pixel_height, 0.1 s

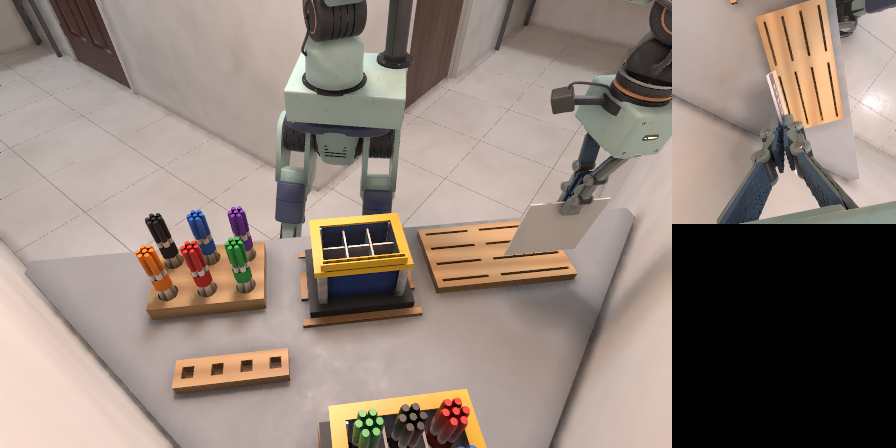R 359 415 435, 0 100 2, -12 -2 99, 2. Base. Camera 625, 0 73 68, 100 0 0

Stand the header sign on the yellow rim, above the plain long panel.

R554189240500500501498 B500500500
